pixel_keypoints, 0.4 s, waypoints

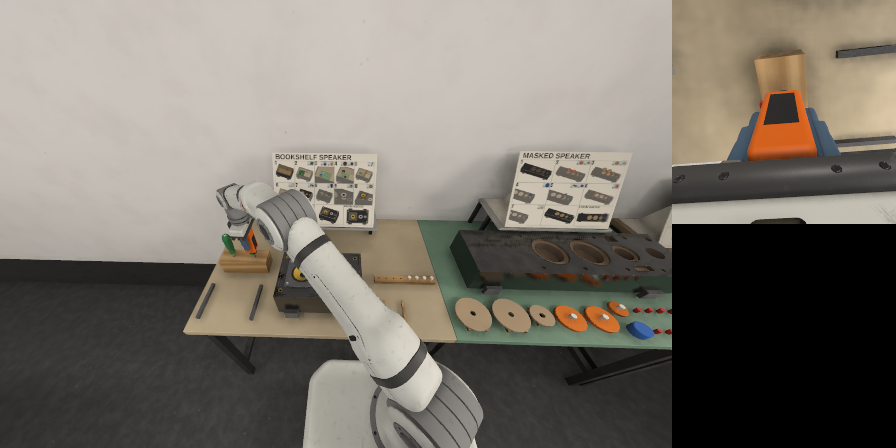R -336 71 866, -2 71 71, -5 71 -71, 42. Base. Head 2 44. Camera 816, 0 -72 -70

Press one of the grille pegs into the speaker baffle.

R403493499416514508409538491 B500500500 E498500
